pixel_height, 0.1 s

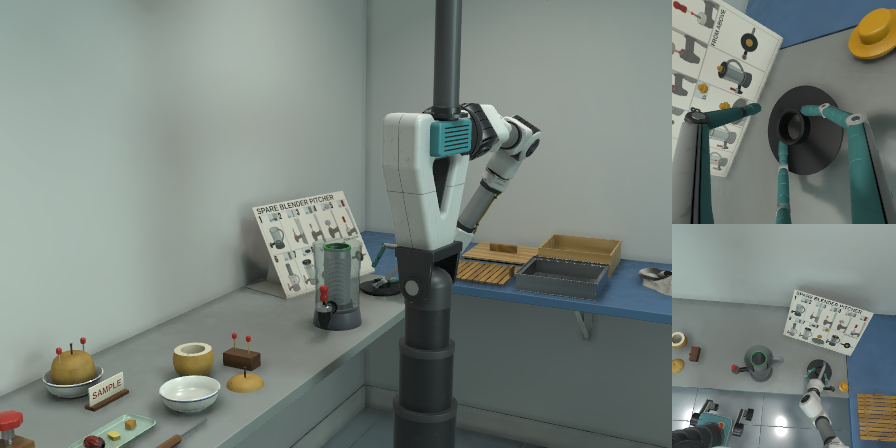R 141 676 2343, -49 63 60, 40 78 -48, 66, tips 0 -46 199, 32 18 201, -32 17 200. Base. Camera 716, 0 21 98, 100 0 0

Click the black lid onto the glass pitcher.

R380277042500500500485t500500500i490497498m510498499 B500500500
